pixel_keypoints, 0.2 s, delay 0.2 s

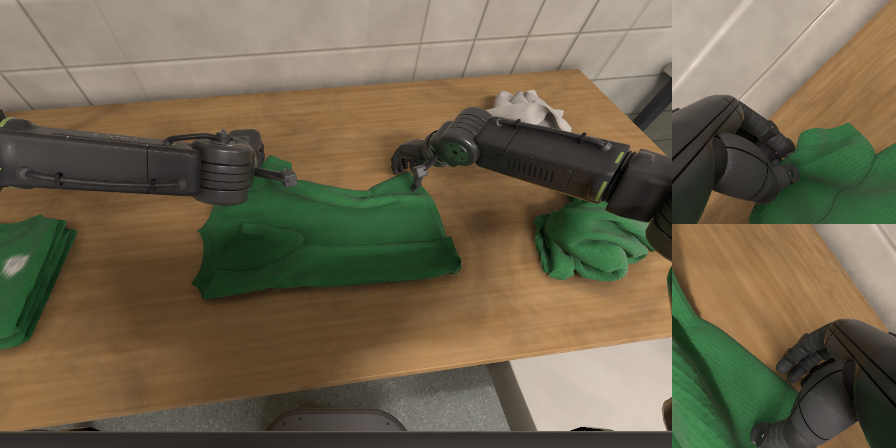R 151 -99 701, 0 58 81, -48 -71 51, 46, tips 12 10 104, 18 69 105, 3 69 105, -10 70 102, -23 71 92. L -142 -104 585, -5 30 95, 9 95 -29, 0, tips 12 -39 102, 19 -49 106, 4 -48 105, -10 -41 102, -24 -43 92. Base. Head 0 55. Camera 1334, 0 -57 -82

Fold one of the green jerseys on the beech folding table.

R579367507578449503558417508t500500500i500500500m500500500r500499500l500499500 L406356500t504476486i497520491m500509496r500500500l500499500 B500500500
